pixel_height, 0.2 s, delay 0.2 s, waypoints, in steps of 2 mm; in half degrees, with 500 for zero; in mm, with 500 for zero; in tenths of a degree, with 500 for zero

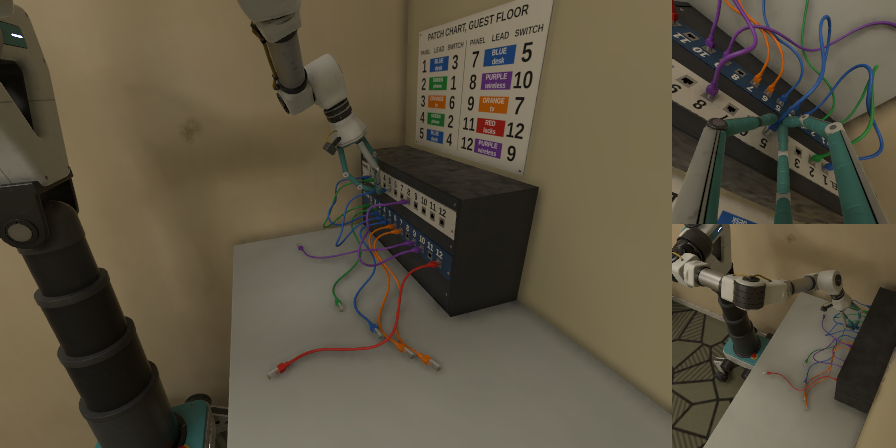R 84 250 790, 38 91 17, -42 0 91, 7, tips 0 -18 200, 5 2 201, -5 1 200. Base. Camera 1262, -3 40 92, 100 6 0

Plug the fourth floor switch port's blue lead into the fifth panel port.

R374187506500500500505t500521493i474486487m524487488 B500501500
